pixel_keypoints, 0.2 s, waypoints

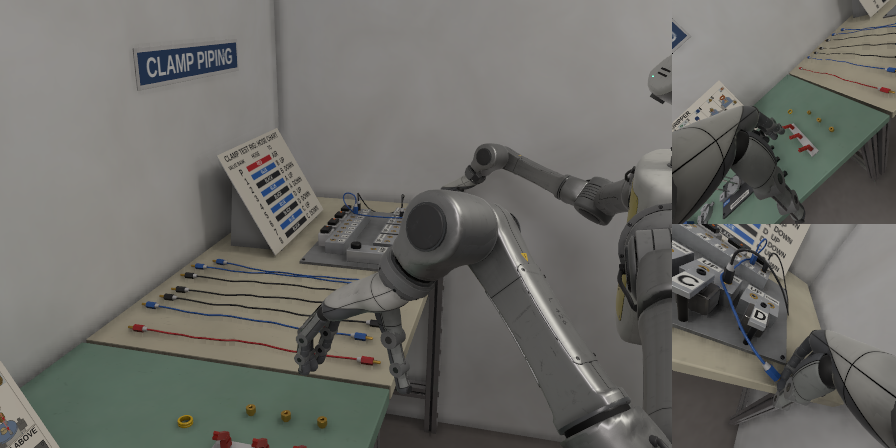R 355 -16 1935, 1 95 31, -83 -17 54, 0, tips 19 44 123, 19 59 123, 7 49 68, -11 47 60. L 29 179 776, 1 95 32, 89 13 -43, 104, tips 9 10 133, 25 -112 135, 7 -113 135, -11 -113 131. Base. Camera 1469, -1 -95 -32

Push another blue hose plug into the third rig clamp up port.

R615433509616490509610488509t500509497i501492496m500500500r500500500 L522581500569731500479697500 B500500500
